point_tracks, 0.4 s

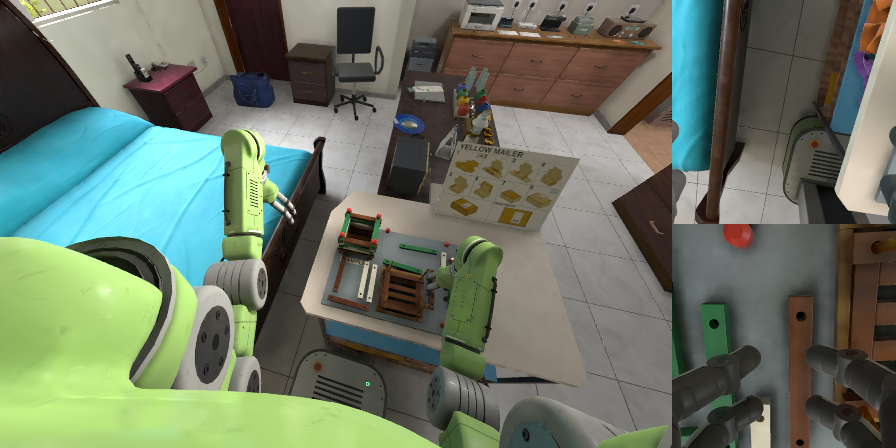R 342 222 739, 0 58 81, -96 -22 16, 27, tips 19 -22 147, 18 22 147, -18 21 146, -18 -22 147. L -213 -30 722, 0 58 81, 100 8 -5, 126, tips 18 74 147, 18 -74 147, -18 -74 147, -18 74 147. Base. Camera 785, 0 -58 -81
0: (454.3, 276.0, 0.641)
1: (446.0, 292.2, 0.735)
2: (431.2, 288.3, 0.743)
3: (0.019, -0.022, 0.147)
4: (0.018, 0.022, 0.147)
5: (-0.018, 0.021, 0.146)
6: (-0.018, -0.022, 0.147)
10: (258.5, 187.4, 0.624)
11: (291.2, 215.5, 0.718)
12: (246.8, 212.1, 0.726)
13: (0.018, 0.074, 0.147)
14: (0.018, -0.074, 0.147)
15: (-0.018, -0.074, 0.147)
16: (-0.018, 0.074, 0.147)
base: (0.000, 0.000, 0.000)

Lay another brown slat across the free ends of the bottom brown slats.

0: (450.2, 279.5, 0.656)
1: (442.4, 294.7, 0.750)
2: (428.0, 290.8, 0.757)
3: (0.019, -0.021, 0.146)
4: (0.018, 0.021, 0.146)
10: (258.5, 187.4, 0.624)
11: (291.2, 215.5, 0.718)
12: (246.8, 212.2, 0.726)
